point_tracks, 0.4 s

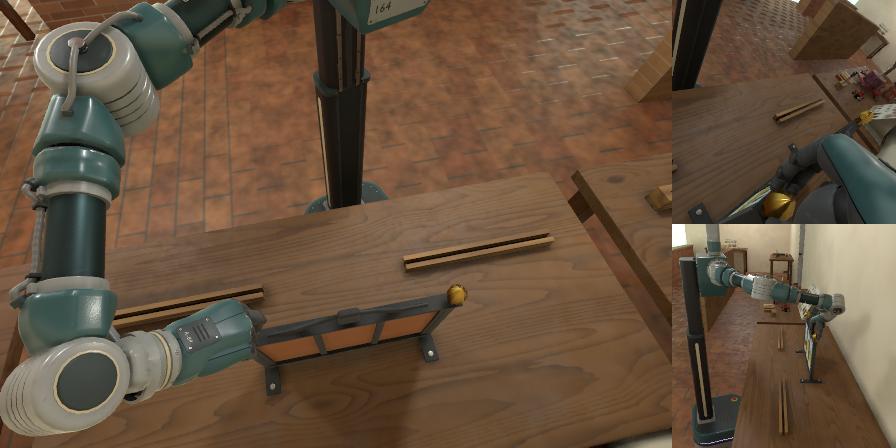R -147 164 489, 2 49 87, 80 -54 28, 20, tips 13 28 124, 24 63 125, 6 64 125, -10 40 61, -21 40 55. Base. Camera 775, -3 -50 -87
0: (203.5, 316.4, 0.384)
1: (220.8, 346.0, 0.483)
2: (245.6, 328.3, 0.495)
3: (0.013, 0.028, 0.124)
4: (0.024, 0.063, 0.125)
5: (0.006, 0.064, 0.125)
6: (-0.010, 0.040, 0.061)
7: (-0.021, 0.040, 0.055)
base: (0.000, 0.000, 0.000)

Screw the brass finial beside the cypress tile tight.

0: (204.4, 313.9, 0.387)
1: (226.2, 334.1, 0.492)
2: (242.9, 337.2, 0.490)
3: (0.018, 0.044, 0.120)
4: (0.023, 0.057, 0.123)
5: (0.006, 0.058, 0.123)
6: (-0.010, 0.041, 0.057)
7: (-0.021, 0.041, 0.053)
